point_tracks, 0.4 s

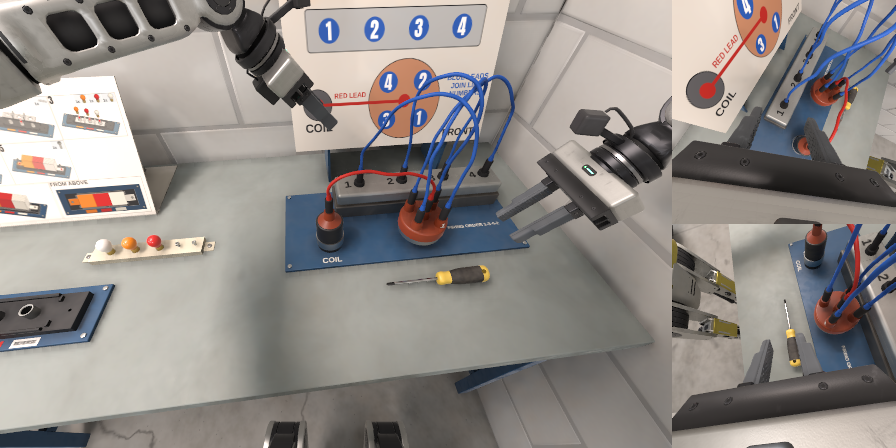R 271 0 407, -61 56 56, -11 -76 64, 33. L -25 -196 468, 58 32 75, 38 71 -60, 60. Base. Head 0 50. Camera 1294, 0 -64 -77
0: (605.6, 170.6, 0.340)
1: (522.2, 236.7, 0.390)
2: (503.7, 210.3, 0.424)
10: (268.1, 56.9, 0.378)
11: (329.1, 121.7, 0.444)
12: (313.3, 101.0, 0.492)
base: (0.000, 0.000, 0.000)
head: (-0.001, 0.879)

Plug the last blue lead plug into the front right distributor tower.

0: (686.3, 234.6, 0.275)
1: (581.8, 314.4, 0.317)
2: (542.2, 259.9, 0.367)
10: (252.3, 27.8, 0.352)
11: (319.5, 101.4, 0.418)
12: (303.9, 81.7, 0.466)
head: (0.000, 0.876)
